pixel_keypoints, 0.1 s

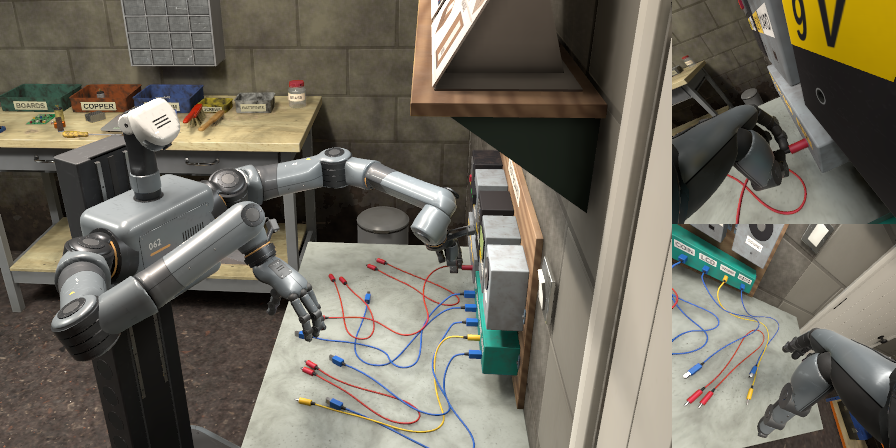R -84 190 1412, 3 89 45, 82 23 -52, 96, tips 17 -13 122, 29 106 123, 6 107 125, -18 107 121. L 313 117 1810, 34 85 39, -11 45 -89, 0, tips 14 -42 106, 24 -53 110, 6 -44 66, -13 -42 59. Base. Camera 1002, -3 -89 -45

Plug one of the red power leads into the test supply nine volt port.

R456564499438628500483654500 L609508498623571498622565498t505492494i499510491m500500501r500501501 B500500500
